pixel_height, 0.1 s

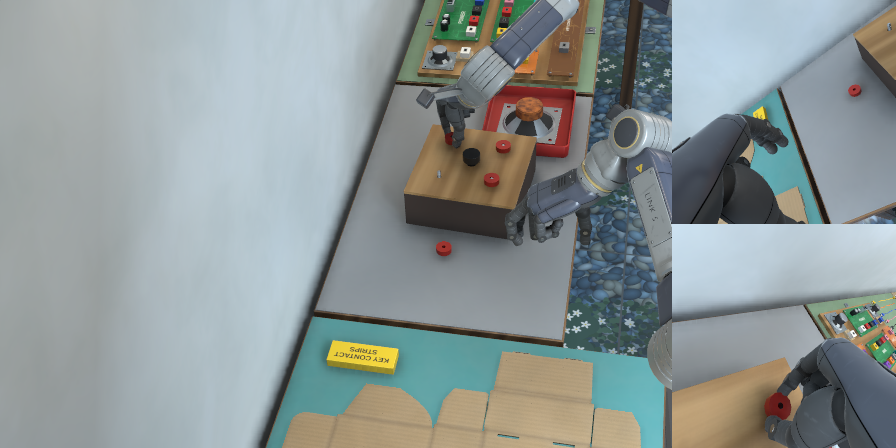R 97 1188 1517, -1 100 1, -34 -1 94, 11, tips 15 28 124, 15 64 125, 7 45 63, -10 43 56, -22 42 51. L 219 1097 1136, 0 100 0, 99 0 -17, 84, tips 15 3 125, 24 -96 125, 7 -96 125, -10 -40 66, -21 -39 59. Base. Camera 1288, -7 67 74, 100 10 0

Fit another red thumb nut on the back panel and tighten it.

R451135100499509499489t501504499i501497499m500500500r500500499l501499500 L551235191500500500501t500500500i500500500m500500500r500500500l500500500 B500500500
